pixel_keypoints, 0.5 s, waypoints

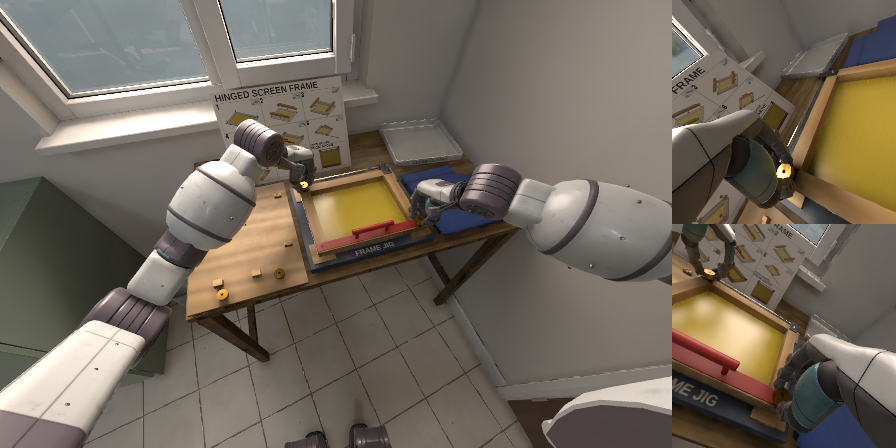R 244 -17 711, 0 59 81, -19 -79 58, 13, tips 16 41 152, 36 76 154, 8 73 153. L -105 -126 792, -1 59 81, -40 74 -54, 19, tips 21 -39 153, 33 -78 155, 9 -78 154. Base. Head -8 54. Camera 641, 0 -59 -80

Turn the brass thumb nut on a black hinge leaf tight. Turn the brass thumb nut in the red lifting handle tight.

R596445501585493506583485496t517527490i496484494m500491496 L462393501462441510470437491t500496499i499504499m500500500 B500500500 E500500
